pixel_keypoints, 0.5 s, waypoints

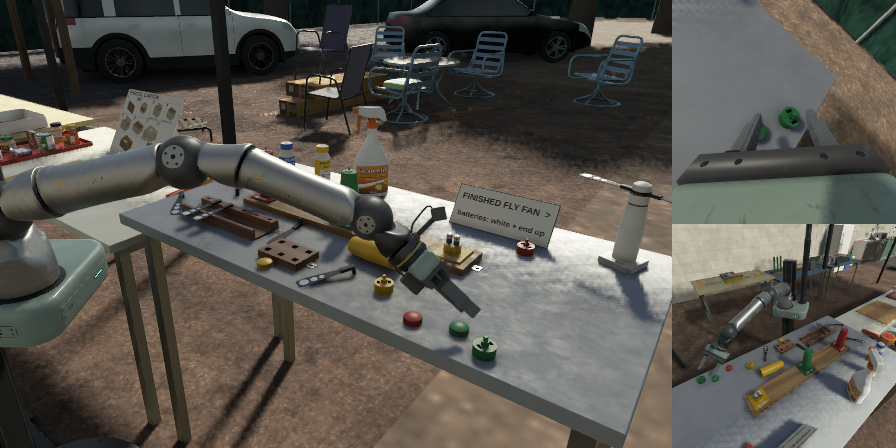R 224 142 886, 73 68 -1, 2 -4 -100, 60. Base. Camera 566, 0 -91 -41

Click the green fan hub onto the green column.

R588584479650627461644665472 B500500500
